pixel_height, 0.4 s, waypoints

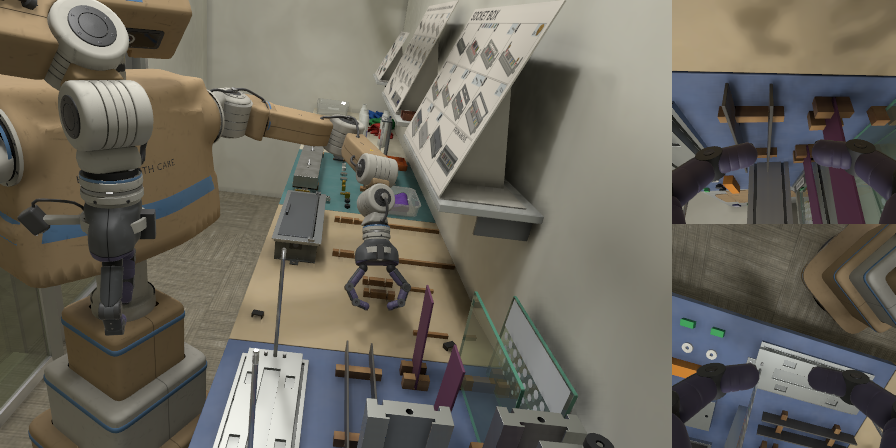R -212 346 451, 0 100 -1, -25 1 97, 33, tips 0 -25 130, 0 24 131. L 152 532 788, 10 79 -61, 99 -4 11, 37, tips 0 27 130, 0 -26 131. Base. Camera 627, 5 40 91, 99 -12 0

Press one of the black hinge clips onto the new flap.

R122313281t500500500i500500500 L436328037479468499501t500500500i500500500 B500500500
